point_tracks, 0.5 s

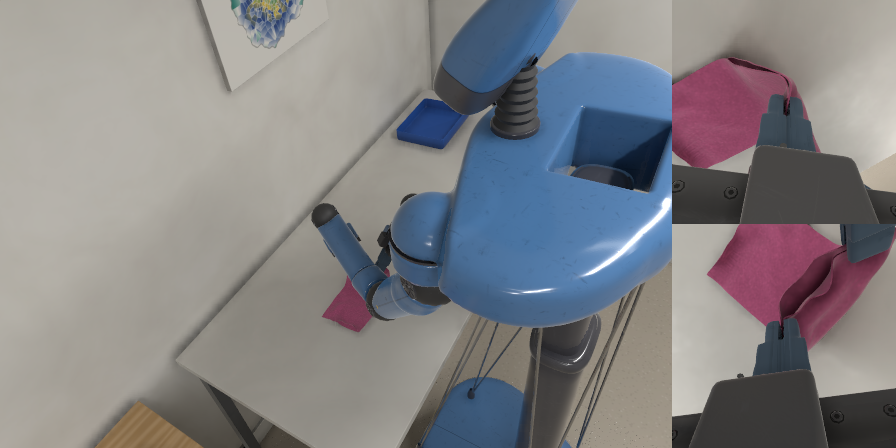R 135 128 1544, -38 79 48, -20 -58 79, 2. L 55 99 1589, 38 54 75, 84 -54 -4, 3. Base. Camera 2086, -16 -72 -68
0: (396.6, 234.3, 1.486)
1: (380.5, 267.7, 1.535)
2: (378.5, 263.0, 1.553)
10: (338.0, 234.7, 1.499)
11: (355.7, 252.6, 1.589)
12: (349.4, 256.7, 1.590)
base: (0.000, 0.000, 0.000)

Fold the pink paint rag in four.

0: (389.9, 237.8, 1.468)
1: (374.3, 272.1, 1.514)
2: (372.1, 267.6, 1.531)
10: (330.2, 240.4, 1.474)
11: (348.5, 257.7, 1.565)
12: (341.7, 262.4, 1.566)
